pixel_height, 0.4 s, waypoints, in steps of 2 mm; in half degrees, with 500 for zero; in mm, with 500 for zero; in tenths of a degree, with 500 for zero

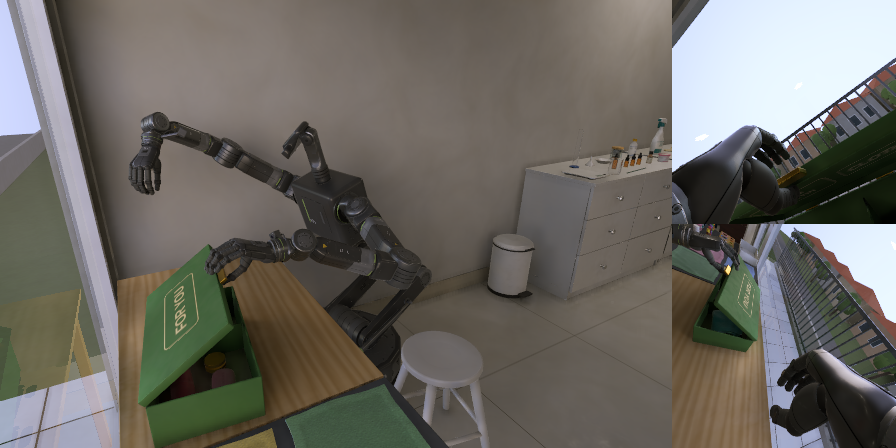R -604 345 1274, 0 100 0, -10 0 -100, 28, tips 15 26 124, 21 68 126, 4 68 125, -13 69 122, -28 71 109. L -295 451 872, -70 59 -40, 50 81 30, 39, tips 15 -20 124, 21 -73 126, 4 -74 125, -13 -74 122, -27 -76 109. Base. Camera 1419, -1 35 94, 100 1 0

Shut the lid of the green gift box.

R153188537500500500501t500500500i500500500m500500500r500500500l500500500 L231289458500500500499t501499500i500500500m500501500r500500500l500500500 B500500500
